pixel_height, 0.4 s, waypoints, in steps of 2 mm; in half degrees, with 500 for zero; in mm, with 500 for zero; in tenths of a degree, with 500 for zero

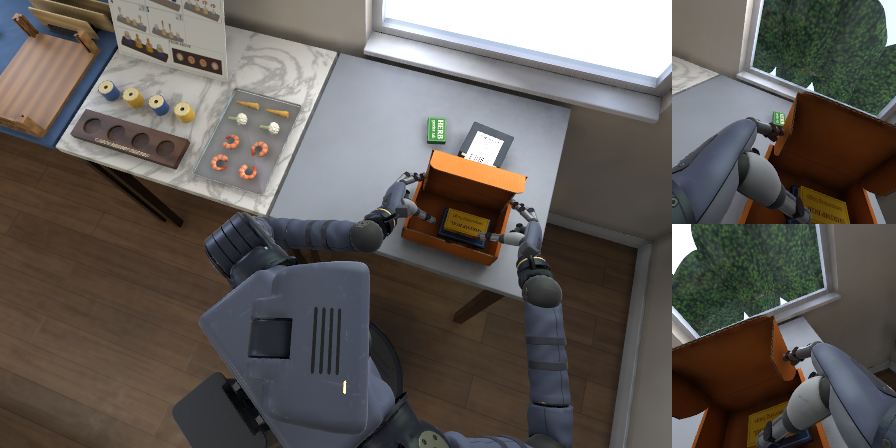R 325 1004 368, -54 57 62, 75 0 66, 96, tips 15 -12 123, 24 103 125, 6 106 125, -10 40 67, -22 39 60. L 154 1004 431, 81 57 13, 16 0 -99, 96, tips 15 12 123, 24 -106 124, 6 -106 125, -10 -40 66, -22 -39 59. Base. Camera 2010, -6 94 34, 100 7 0

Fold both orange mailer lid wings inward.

R523211507497482501500t500500500i500502499m500500500r499500500l500500500 L410179507498519500500t501500500i501503501m500500500r500500500l500500500 B500500500
